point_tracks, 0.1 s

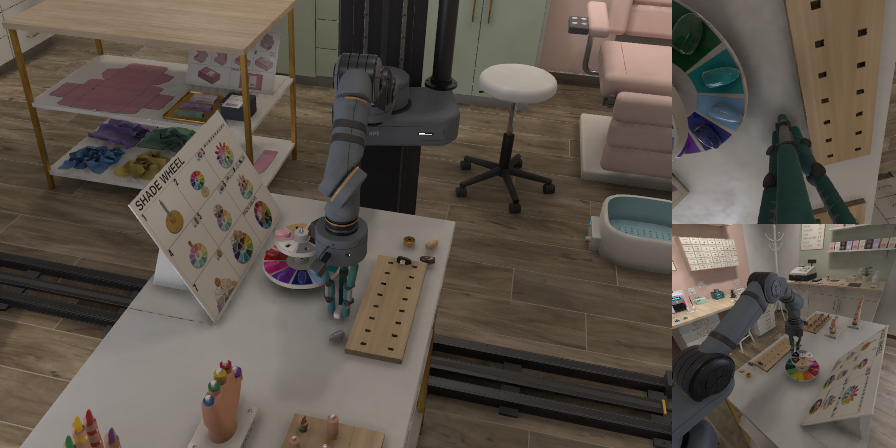R 8 168 1453, -1 82 57, 97 -12 20, 19. Base. Camera 985, 1 -82 -57
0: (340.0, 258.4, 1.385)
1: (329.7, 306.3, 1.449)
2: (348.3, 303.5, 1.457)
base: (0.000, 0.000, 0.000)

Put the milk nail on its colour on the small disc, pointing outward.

0: (339.4, 254.5, 1.380)
1: (333.6, 302.2, 1.446)
2: (343.2, 300.6, 1.451)
